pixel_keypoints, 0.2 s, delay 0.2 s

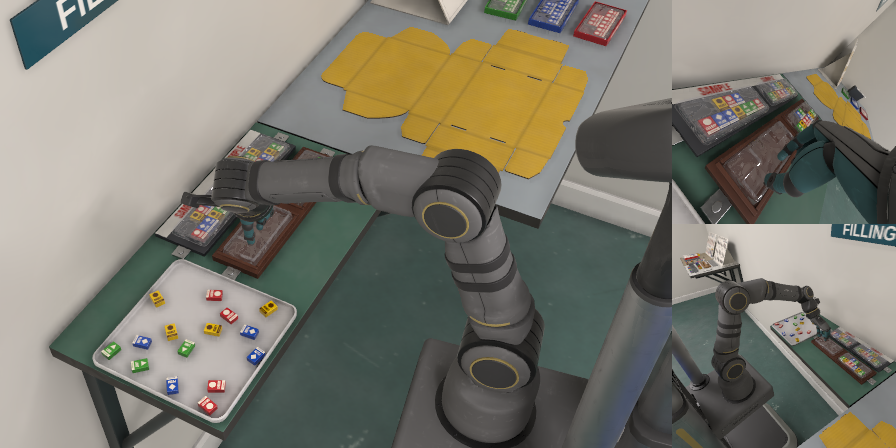R -128 12 1343, -9 72 69, 32 -63 71, 12, tips 13 22 105, 13 58 106, 6 36 62. Base. Camera 1829, 1 -69 -72

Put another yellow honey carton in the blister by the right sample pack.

R378521430380617436389589439t500500500i500500500m500500499 B500500500
